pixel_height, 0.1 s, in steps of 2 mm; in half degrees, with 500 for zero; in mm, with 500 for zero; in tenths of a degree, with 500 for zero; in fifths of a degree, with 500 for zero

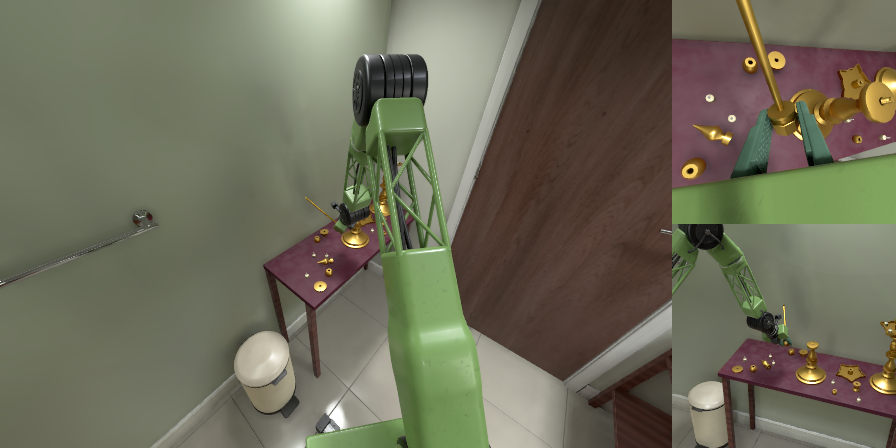R 16 652 893, -21 76 62, 56 -43 71, 31. Base. Head -9 35. Camera 1504, 0 58 81, 100 0 0

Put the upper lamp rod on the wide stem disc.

R342222433508509513470 E501500
